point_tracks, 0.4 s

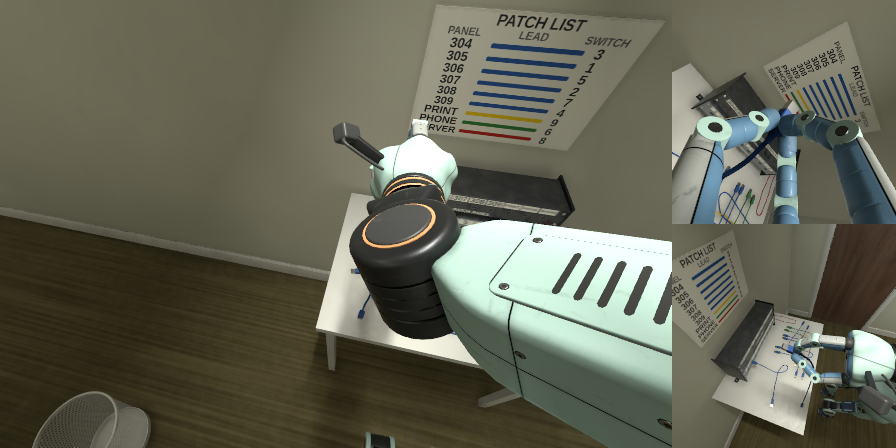R 106 -106 411, 21 -54 82, 88 -26 -40, 5, tips 0 -13 146, 3 2 142, -11 10 146. Base. Camera 758, 0 -62 -79
0: (410.9, 185.1, 0.313)
1: (401.8, 151.3, 0.416)
2: (419.1, 144.9, 0.406)
3: (0.000, -0.013, 0.146)
4: (0.003, 0.002, 0.142)
5: (-0.011, 0.010, 0.146)
base: (0.000, 0.000, 0.000)

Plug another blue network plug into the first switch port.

0: (410.9, 185.0, 0.313)
1: (403.4, 150.6, 0.415)
2: (417.4, 145.5, 0.407)
3: (0.001, -0.007, 0.143)
4: (0.002, 0.001, 0.141)
5: (-0.005, 0.003, 0.143)
